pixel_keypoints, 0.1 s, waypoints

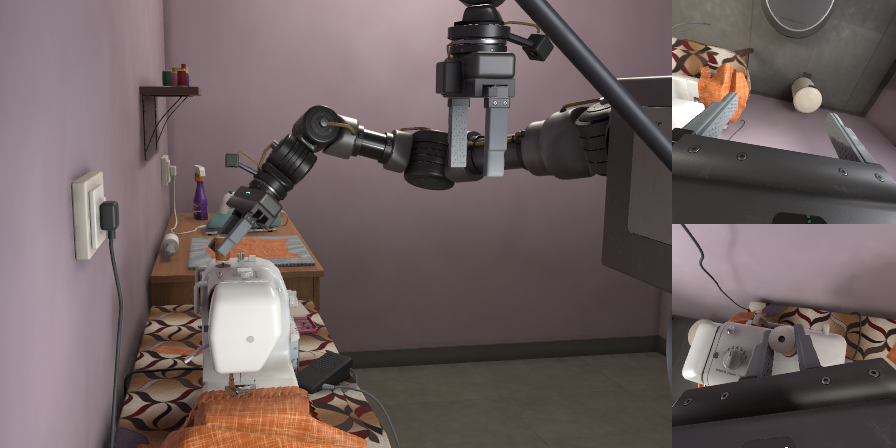R -206 40 1323, -60 77 -24, -53 -14 84, 26. L 161 -73 863, 0 99 16, 17 16 -97, 110. Camera 1293, 0 -99 -16

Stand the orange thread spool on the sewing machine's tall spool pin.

R426461501389540503380534499 L640248500
